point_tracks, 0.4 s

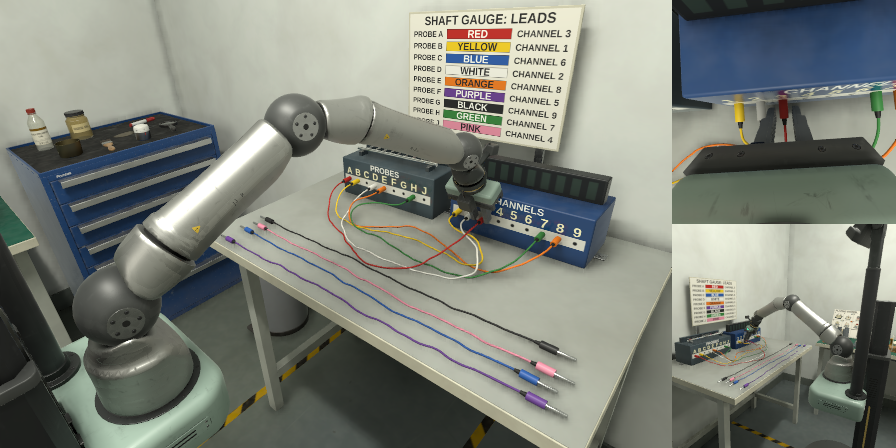R 346 -19 1009, 41 57 71, 71 29 -64, 22. Base. Camera 557, -7 -88 -47
0: (470.6, 183.2, 0.924)
1: (471.5, 212.6, 1.023)
2: (488.1, 217.5, 0.996)
base: (0.000, 0.000, 0.000)

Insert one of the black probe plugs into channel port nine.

0: (468.2, 170.8, 0.873)
1: (473.1, 203.4, 0.969)
2: (489.4, 209.2, 0.939)
